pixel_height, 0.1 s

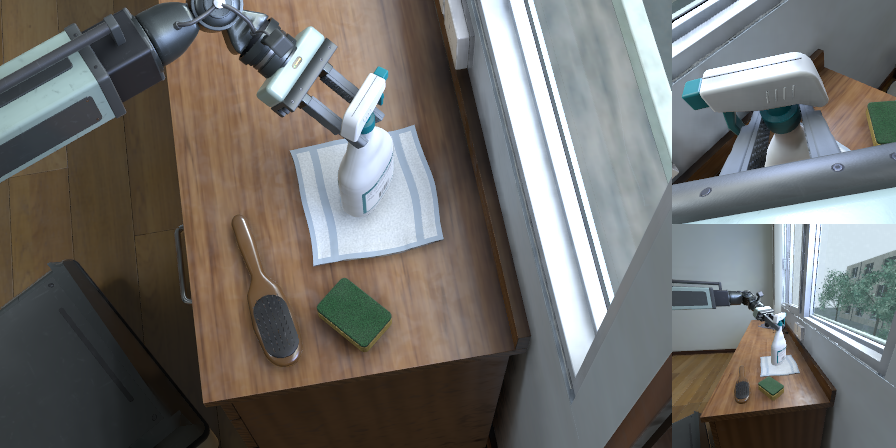R -50 1331 717, 73 53 -43, -51 1 -86, 33. Camera 1557, -6 92 40, 100 7 0

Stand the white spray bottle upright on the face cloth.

R365128218500500500485
